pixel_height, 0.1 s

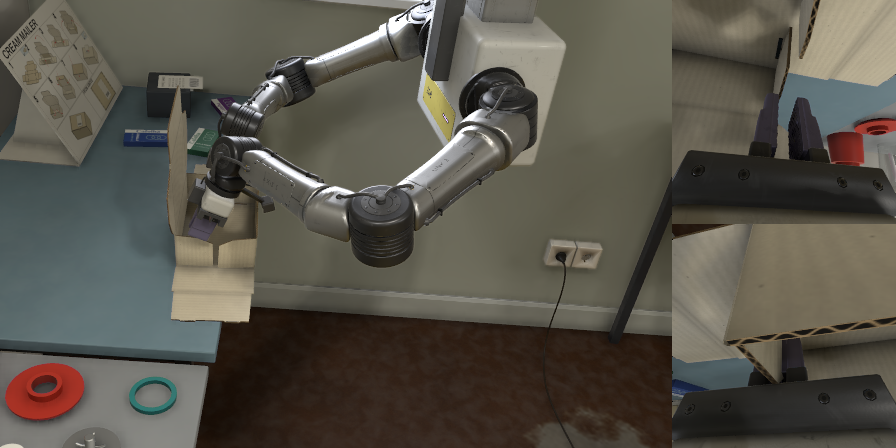R -165 933 1448, -26 97 -2, 7 0 -100, 3. L -175 867 1209, -39 92 -4, 10 0 -100, 14. Base. Camera 965, 5 57 82, 100 -10 0

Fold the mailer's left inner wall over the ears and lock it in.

R220191030500500500502 L200241104501501488497 B500500500
